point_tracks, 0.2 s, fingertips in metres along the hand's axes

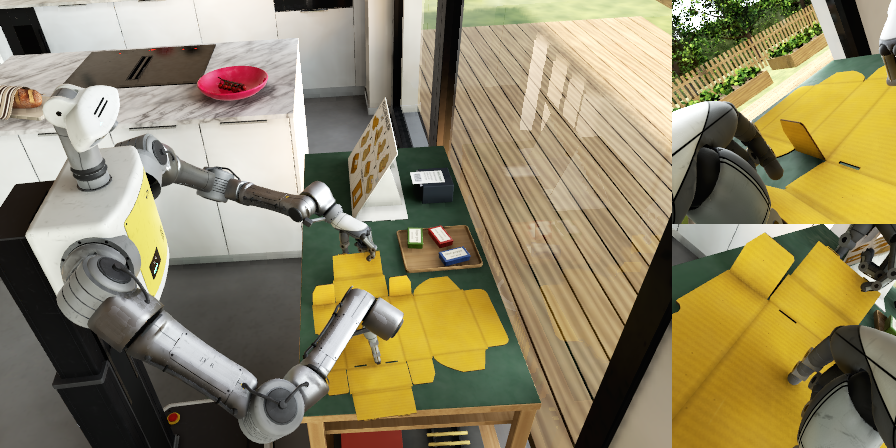R 92 311 1437, 6 77 63, -12 -62 77, 75, tips 8 -13 132, 16 109 135, 6 47 80, -11 44 72. L 74 107 1607, 23 90 36, -87 3 49, 25, tips 15 -22 122, 17 -79 124, 7 -47 81, -11 -44 71. Base. Camera 1967, -5 -79 -61
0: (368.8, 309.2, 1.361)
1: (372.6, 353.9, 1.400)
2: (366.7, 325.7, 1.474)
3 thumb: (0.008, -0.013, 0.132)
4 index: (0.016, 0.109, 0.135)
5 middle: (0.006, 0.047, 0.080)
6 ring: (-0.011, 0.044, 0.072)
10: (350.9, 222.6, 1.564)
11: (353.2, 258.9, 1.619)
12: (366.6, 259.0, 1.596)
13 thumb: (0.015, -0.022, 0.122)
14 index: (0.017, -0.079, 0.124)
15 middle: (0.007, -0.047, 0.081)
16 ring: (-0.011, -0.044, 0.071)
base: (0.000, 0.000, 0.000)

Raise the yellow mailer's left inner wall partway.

0: (368.6, 312.7, 1.371)
1: (371.6, 355.3, 1.413)
2: (366.8, 332.0, 1.476)
3 thumb: (0.009, -0.005, 0.134)
4 index: (0.017, 0.098, 0.138)
5 middle: (0.006, 0.048, 0.081)
6 ring: (-0.011, 0.044, 0.071)
10: (354.2, 221.3, 1.525)
11: (354.7, 257.9, 1.582)
12: (368.3, 258.7, 1.561)
13 thumb: (0.015, -0.023, 0.122)
14 index: (0.017, -0.078, 0.124)
